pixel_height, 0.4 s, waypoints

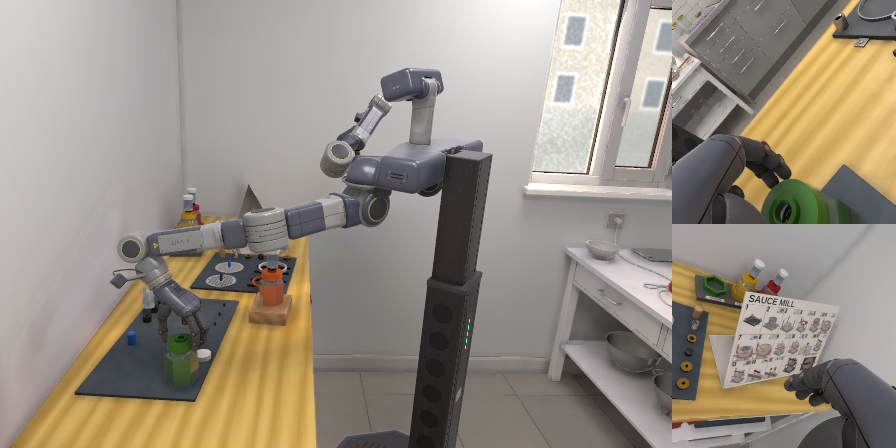R 56 337 1856, 0 100 0, -86 0 52, 96, tips 15 -12 123, 21 106 124, 4 106 125, -13 107 122, -28 104 102. L -322 628 1045, 1 100 0, -96 1 29, 68, tips 15 -6 124, 24 -88 125, 7 -88 126, -10 -40 66, -22 -39 59. Base. Camera 739, 2 30 95, 100 -6 0

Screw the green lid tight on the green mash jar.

R345160402t500500500 L180339112500500500493t500495500i500505500m500505500r500500500l500500500 B500500500
